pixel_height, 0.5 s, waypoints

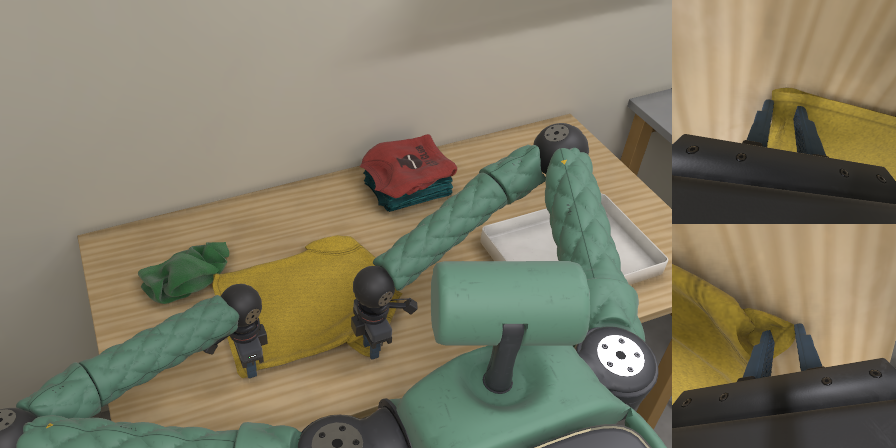R 71 1374 1049, 0 100 0, 36 0 -93, 27. L -203 1375 1000, 0 100 0, -36 0 93, 27. Base. Camera 1389, 0 68 73, 100 1 0

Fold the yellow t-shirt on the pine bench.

R370347013500500500493 L248365012499500500490 B500500500
